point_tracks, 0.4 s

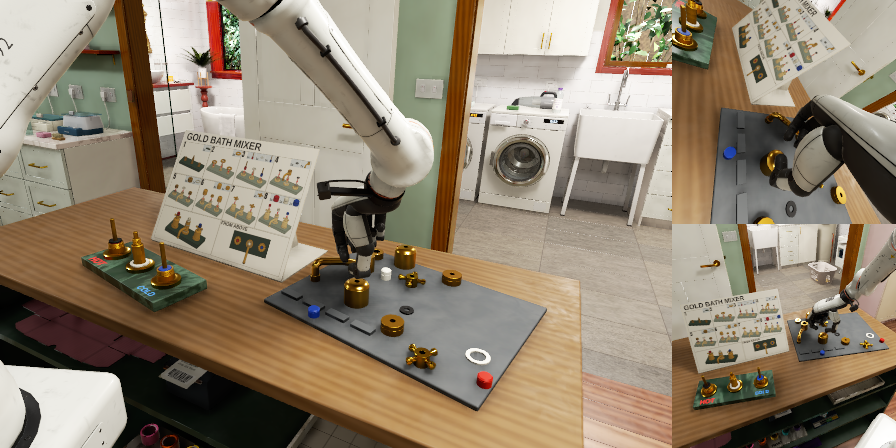R 27 85 841, -3 92 39, -31 -38 87, 16, tips 24 40 155, 24 93 156, 9 62 105, -14 57 93, -31 56 84. Base. Camera 464, 2 -93 -36
0: (351.8, 208.7, 0.794)
1: (352.5, 271.7, 0.825)
2: (346.2, 262.9, 0.857)
3: (0.024, 0.040, 0.155)
4: (0.024, 0.093, 0.156)
5: (0.009, 0.062, 0.105)
6: (-0.014, 0.057, 0.093)
7: (-0.031, 0.056, 0.084)
base: (0.000, 0.000, 0.000)

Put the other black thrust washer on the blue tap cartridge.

0: (401.7, 225.3, 0.776)
1: (400.1, 289.3, 0.807)
2: (392.5, 279.7, 0.838)
3: (0.025, 0.041, 0.154)
7: (-0.030, 0.056, 0.084)
